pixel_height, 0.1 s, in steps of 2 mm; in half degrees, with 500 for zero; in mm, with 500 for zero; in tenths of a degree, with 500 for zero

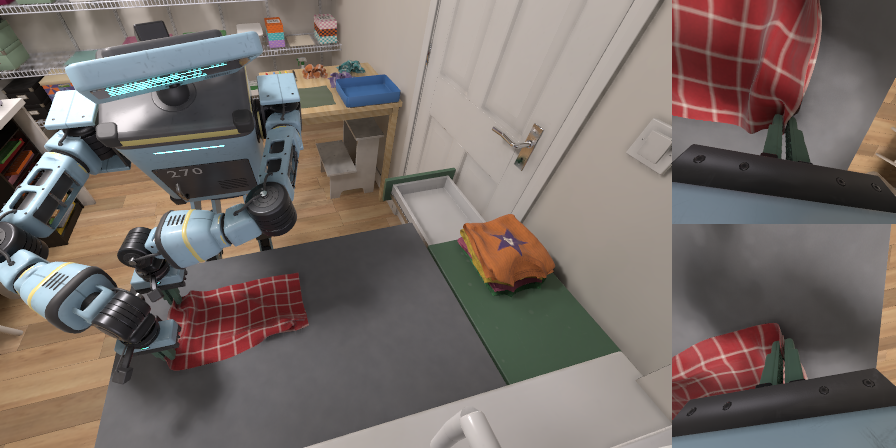R -399 753 282, 1 100 3, -98 2 -21, 5. L -436 753 429, 2 100 -6, -98 1 -21, 7. Base. Camera 1553, 0 73 69, 100 0 0

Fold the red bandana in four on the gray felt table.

R169348412499500506495 L176292412499500506498 B500500500
